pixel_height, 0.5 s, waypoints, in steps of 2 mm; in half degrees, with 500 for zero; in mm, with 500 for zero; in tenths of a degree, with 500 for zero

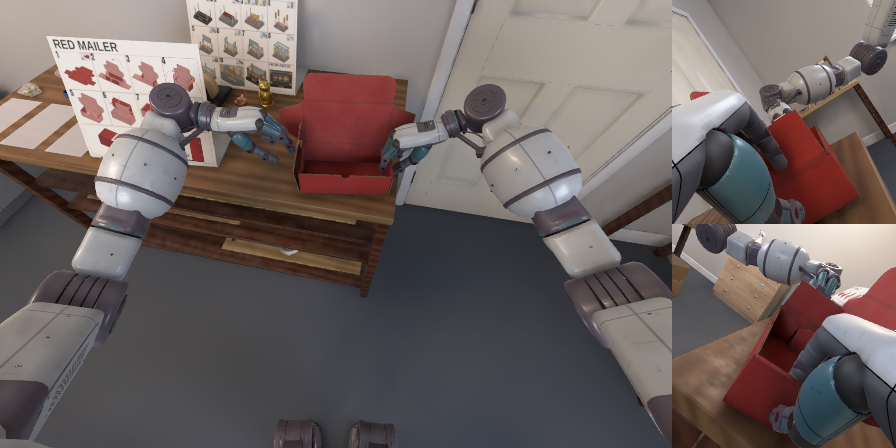R 145 523 517, -37 93 1, -93 -37 -1, 0, tips 22 47 151, 24 71 154, 9 57 78. L -142 467 521, 62 79 -1, -79 62 4, 23, tips 21 -28 154, 22 -88 155, 9 -54 93. Base. Camera 1344, 0 84 54, 100 0 0

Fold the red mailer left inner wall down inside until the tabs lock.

R387169408499500500500t503521491i504478491m500499501 L300155433500500503499t500500500i500500500m500499500 B500500500
